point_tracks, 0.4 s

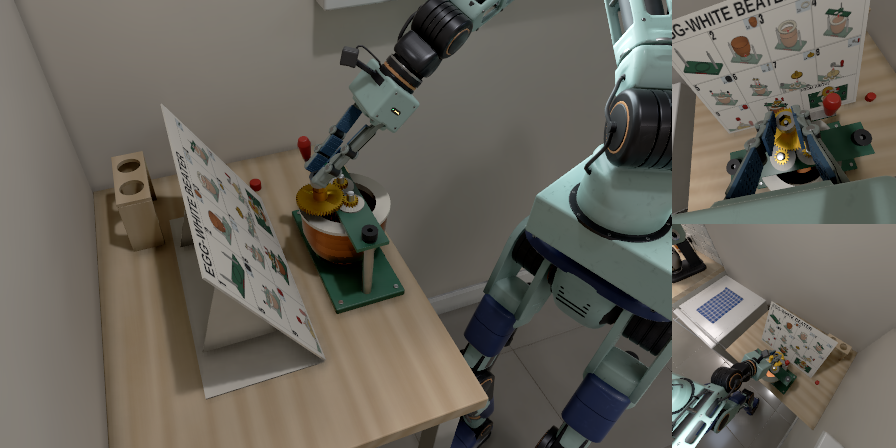R -24 -91 884, -63 69 35, -33 -65 68, 27. Base. Camera 758, 0 -72 -69
0: (368.5, 110.7, 0.842)
1: (325.0, 175.4, 0.868)
2: (315.9, 158.7, 0.900)
base: (0.000, 0.000, 0.000)

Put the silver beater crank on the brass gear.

0: (372.0, 114.0, 0.850)
1: (323.4, 171.7, 0.881)
2: (319.5, 164.6, 0.894)
